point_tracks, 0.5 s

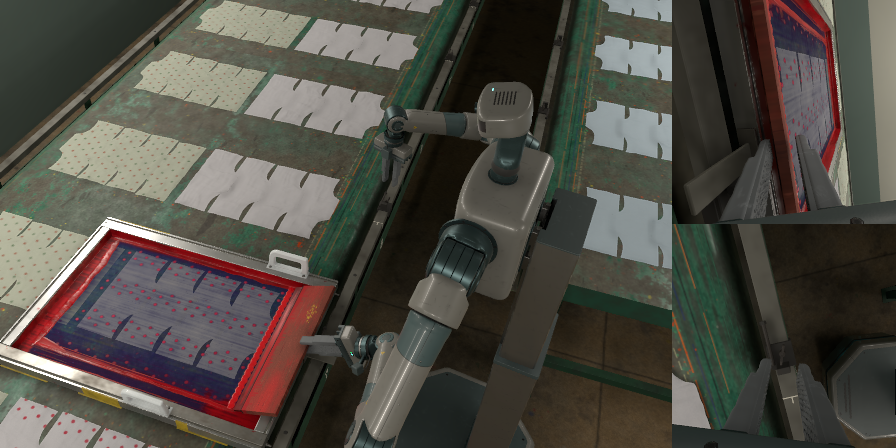R 190 -154 2304, -1 72 70, 75 47 -46, 30. L -82 346 1881, -88 5 47, -34 -76 -56, 28. Base. Camera 1630, 2 -71 -70
0: (391.6, 152.0, 2.220)
1: (383.4, 176.0, 2.316)
2: (394.8, 182.2, 2.292)
10: (343.6, 345.6, 1.824)
11: (303.4, 338.4, 1.868)
12: (309.5, 349.3, 1.895)
base: (0.000, 0.000, 0.000)

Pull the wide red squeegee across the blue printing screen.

0: (391.7, 152.0, 2.220)
1: (383.5, 176.0, 2.316)
2: (394.8, 182.2, 2.292)
10: (341.5, 345.2, 1.826)
11: (301.5, 338.0, 1.870)
12: (307.7, 348.9, 1.896)
